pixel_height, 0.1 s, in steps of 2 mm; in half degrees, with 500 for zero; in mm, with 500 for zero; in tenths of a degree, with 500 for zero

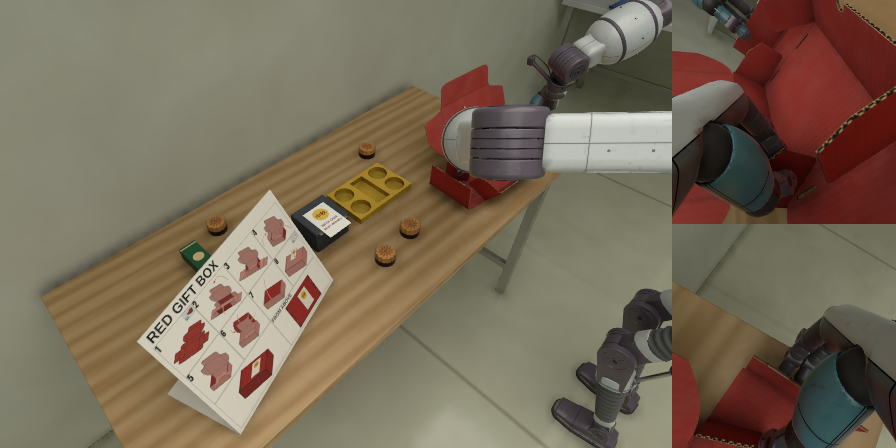R 603 848 1229, -46 85 -25, 59 50 63, 64, tips 21 16 153, 30 100 155, 6 102 155. L 361 876 1056, -27 92 28, -70 1 -71, 0, tips 24 -53 150, 28 -71 154, 7 -67 151. Base. Camera 1697, -3 72 69, 100 4 0

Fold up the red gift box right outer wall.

R520133414505503494495t500502500i500498500m500498500 L460173404498500500500t502477489i501521491m500505498 B500500500
